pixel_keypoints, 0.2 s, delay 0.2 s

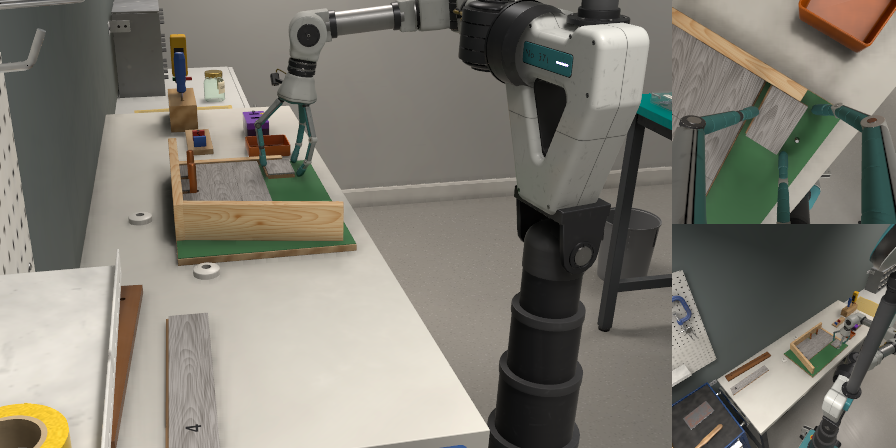R -111 -133 1772, -18 91 36, 96 8 27, 86, tips 0 -48 199, 46 26 199, -42 23 199. Base. Camera 614, 1 -92 -40

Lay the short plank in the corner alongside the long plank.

R475332505431391497470417501t500505500i496498500m504500501
